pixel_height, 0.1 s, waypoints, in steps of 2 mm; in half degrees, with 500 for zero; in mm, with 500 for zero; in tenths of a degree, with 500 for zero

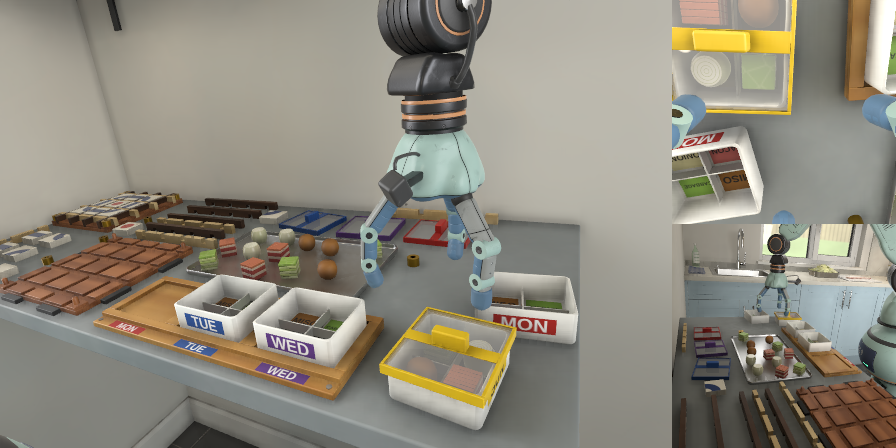R 84 211 405, -2 100 -1, -46 0 89, 111, tips 0 -63 147, 55 32 147, -55 32 147. Base. Camera 1146, -4 34 94, 99 11 0

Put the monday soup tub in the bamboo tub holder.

R513270463500536499501t500500500i500501500m499500500 B500500500
